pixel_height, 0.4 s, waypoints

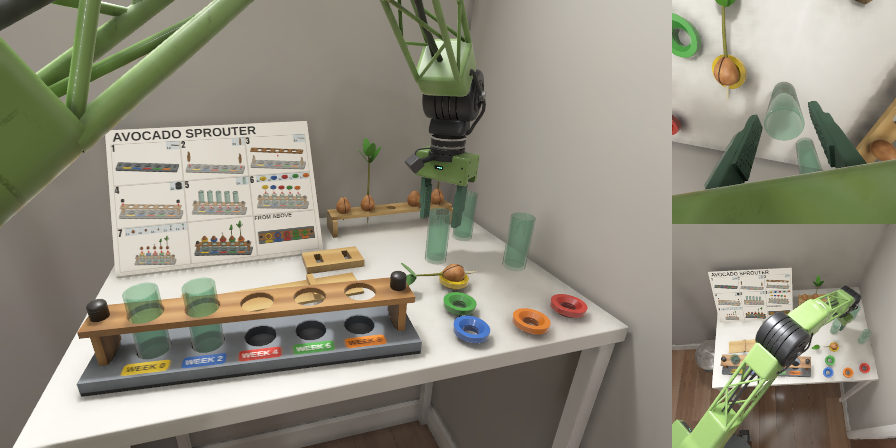R 209 308 727, 0 100 0, -70 0 72, 62. Base. Camera 402, 0 40 92, 100 1 0

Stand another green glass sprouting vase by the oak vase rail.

R438222085500500500499 B500500499
